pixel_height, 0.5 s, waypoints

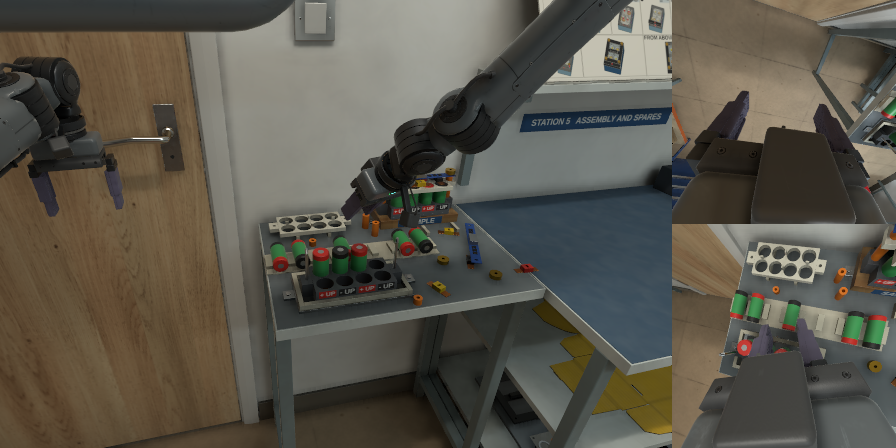R 51 363 700, -39 78 49, 81 4 59, 37. L -436 334 641, 0 100 0, 95 0 30, 94. Base. Camera 507, 1 49 87, 100 -2 0

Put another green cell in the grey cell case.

R348207125451521471500 L085203174 B500500500
